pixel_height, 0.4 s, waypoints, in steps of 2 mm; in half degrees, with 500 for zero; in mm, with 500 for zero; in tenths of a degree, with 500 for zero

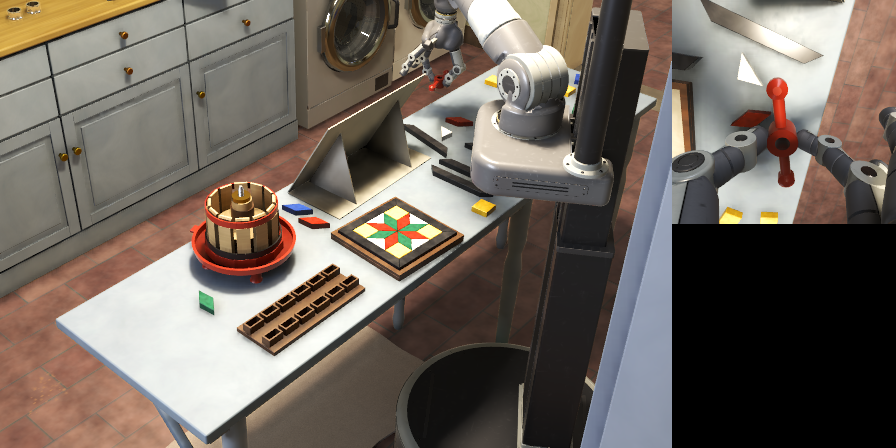R 304 1214 2421, -2 100 3, -81 -3 58, 24, tips 0 -27 175, 30 100 174, 0 21 178, -30 103 173. Base. Camera 2147, 0 58 81, 100 -1 0

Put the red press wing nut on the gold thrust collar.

R450057510499499500485t500515495i500494502m500477491r500506496 B500500500
